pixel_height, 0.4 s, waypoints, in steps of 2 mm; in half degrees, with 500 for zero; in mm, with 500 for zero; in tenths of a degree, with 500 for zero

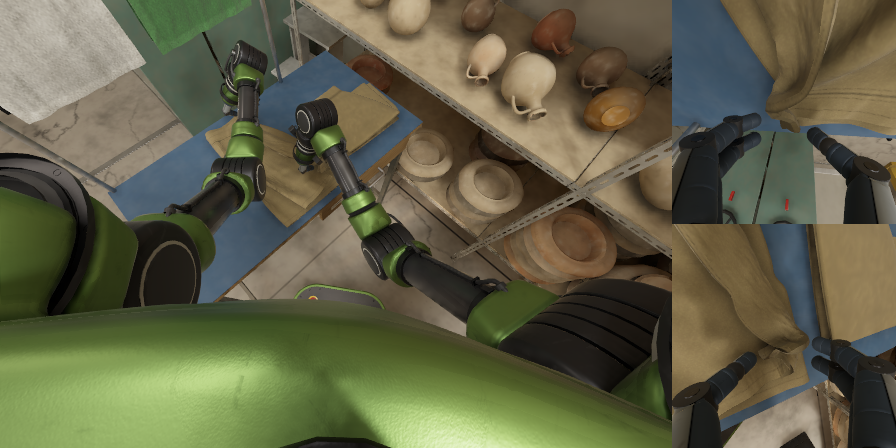R -52 677 478, 19 89 41, 72 -41 57, 60, tips 0 -39 145, 12 38 146, -12 38 146. L -325 679 690, -16 90 40, -83 10 -55, 50, tips 0 34 145, 12 -33 147, -12 -32 146. Base. Camera 1549, 0 94 35, 100 0 0

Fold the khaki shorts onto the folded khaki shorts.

R320160427500500500501t500500500i500499500m500501500 L245112423500500500501t500500500i500499500m500500500 B500500500
